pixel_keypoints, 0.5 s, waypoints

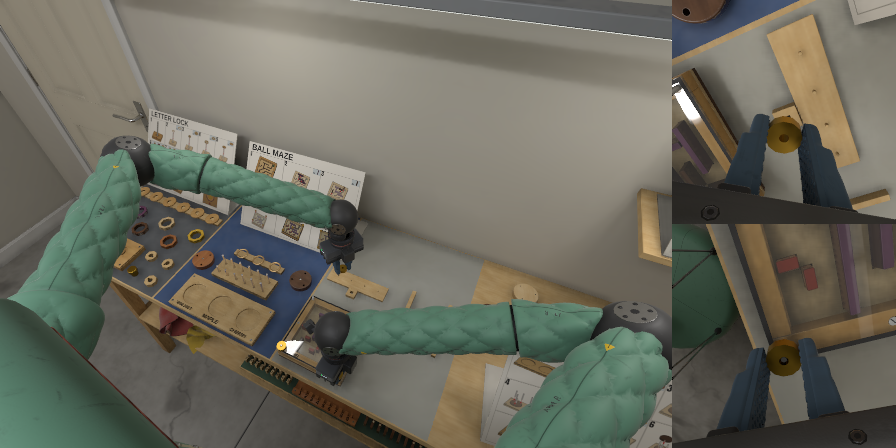R 5 368 935, 3 68 73, 50 -64 58, 24. L 19 125 1090, 4 68 73, 89 -36 29, 24. Base. Camera 989, -4 -68 -73

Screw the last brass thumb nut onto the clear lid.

R500690503499726510502716495 L471549466477585468473593469 B500500499
